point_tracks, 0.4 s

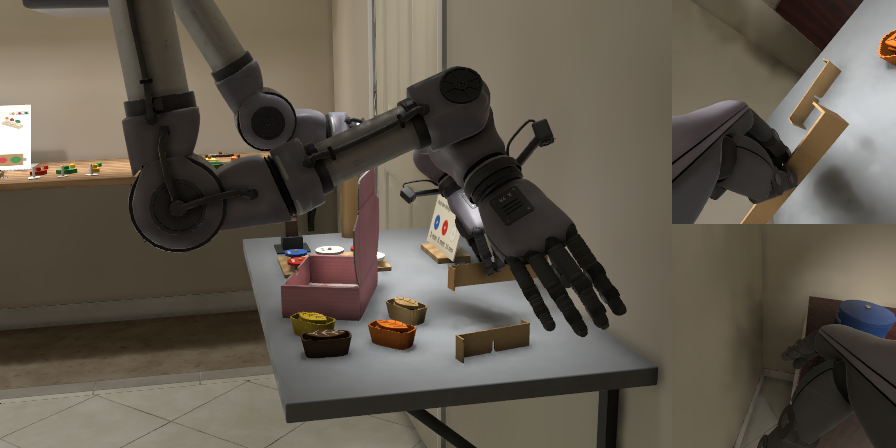R 260 72 834, 53 83 20, 6 20 -98, 96, tips 15 -12 123, 26 105 124, 5 106 125, -16 106 122, -40 102 103. L 262 72 1364, 35 89 28, -28 -19 94, 0, tips 15 -40 124, 21 -54 125, 5 -53 125, -12 -42 58, -27 -39 52. Base. Camera 1247, -3 -98 -21
0: (528.8, 196.5, 0.810)
1: (564.9, 277.4, 0.891)
2: (605.5, 308.9, 0.777)
3: (0.015, -0.012, 0.123)
4: (0.026, 0.105, 0.124)
5: (0.005, 0.106, 0.125)
6: (-0.016, 0.106, 0.122)
7: (-0.040, 0.102, 0.103)
10: (466.7, 201.7, 1.330)
11: (485.3, 263.5, 1.374)
12: (490.7, 266.3, 1.355)
13: (0.015, -0.040, 0.124)
14: (0.021, -0.054, 0.125)
15: (0.005, -0.053, 0.125)
16: (-0.012, -0.042, 0.058)
17: (-0.027, -0.039, 0.052)
base: (0.000, 0.000, 0.000)

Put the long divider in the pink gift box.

0: (528.5, 196.6, 0.810)
1: (564.6, 277.5, 0.891)
2: (605.1, 309.0, 0.777)
10: (437.9, 161.2, 1.331)
11: (452.1, 224.1, 1.381)
12: (461.4, 224.6, 1.366)
13: (0.016, -0.049, 0.121)
14: (0.021, -0.049, 0.123)
15: (0.005, -0.049, 0.123)
16: (-0.012, -0.042, 0.057)
